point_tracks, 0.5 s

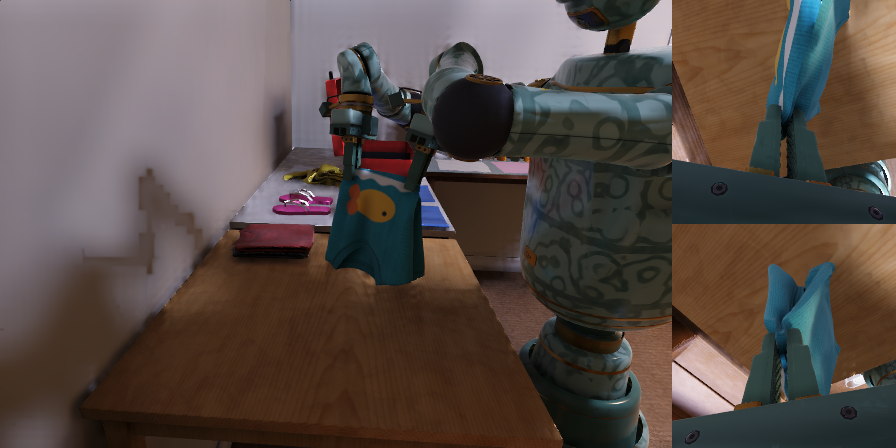R 31 -100 835, -6 99 13, 52 -7 85, 7. L 143 -74 770, -31 91 27, 52 -7 85, 7. Base. Camera 485, 2 -93 -35
0: (354.5, 112.4, 0.820)
1: (346.9, 173.1, 0.824)
2: (353.5, 173.5, 0.847)
10: (435.9, 120.0, 0.738)
11: (414.3, 183.3, 0.782)
12: (409.0, 183.2, 0.759)
base: (0.000, 0.000, 0.000)

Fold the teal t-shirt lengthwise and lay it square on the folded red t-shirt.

0: (353.2, 109.7, 0.881)
1: (337.7, 164.0, 0.877)
2: (345.0, 166.3, 0.895)
10: (419.2, 117.3, 0.772)
11: (394.8, 177.2, 0.810)
12: (386.9, 174.5, 0.790)
